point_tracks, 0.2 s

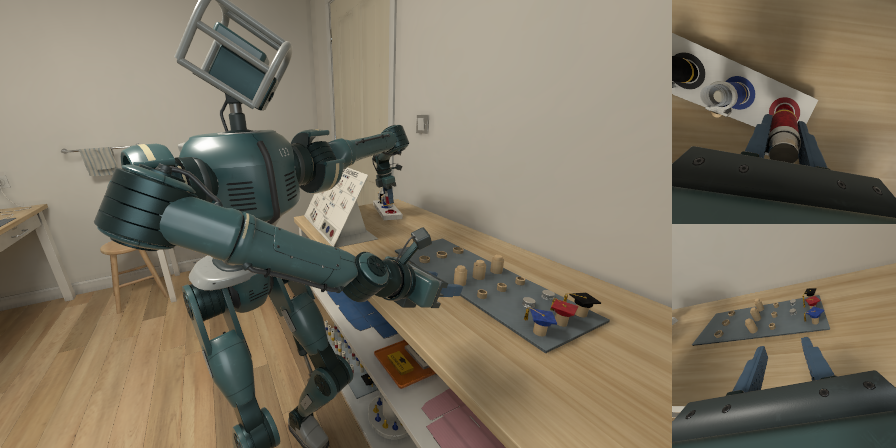R 208 115 588, 80 16 58, 53 29 -80, 48. L 252 -114 1427, 23 89 39, 26 32 -91, 33. Base. Camera 484, -5 -94 -34
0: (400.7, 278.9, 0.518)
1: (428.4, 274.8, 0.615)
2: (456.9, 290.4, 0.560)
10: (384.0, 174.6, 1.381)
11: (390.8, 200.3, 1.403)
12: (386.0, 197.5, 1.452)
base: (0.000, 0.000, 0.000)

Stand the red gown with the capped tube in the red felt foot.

0: (400.7, 279.0, 0.518)
1: (428.4, 274.9, 0.615)
2: (456.9, 290.5, 0.560)
10: (384.3, 175.5, 1.382)
11: (390.8, 201.0, 1.406)
12: (386.5, 198.4, 1.450)
